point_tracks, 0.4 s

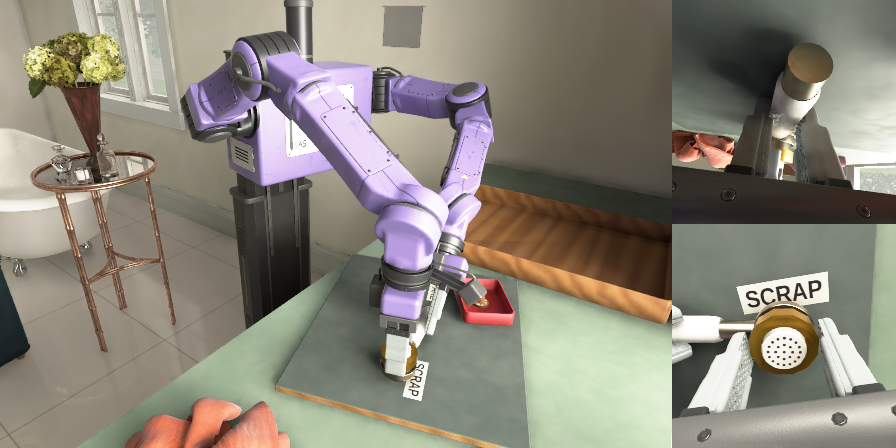R 92 184 640, -1 90 44, -29 41 -86, 56. L 140 166 729, -32 92 -21, 88 21 -42, 23. Base. Camera 497, 1 -90 -43
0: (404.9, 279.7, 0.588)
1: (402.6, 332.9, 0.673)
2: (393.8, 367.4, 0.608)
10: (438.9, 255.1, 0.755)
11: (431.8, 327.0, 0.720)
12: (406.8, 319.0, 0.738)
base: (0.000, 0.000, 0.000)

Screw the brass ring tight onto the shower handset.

0: (404.9, 281.1, 0.588)
1: (402.0, 331.6, 0.678)
2: (394.4, 371.6, 0.603)
10: (439.0, 255.2, 0.755)
11: (429.5, 326.3, 0.722)
12: (409.2, 319.8, 0.736)
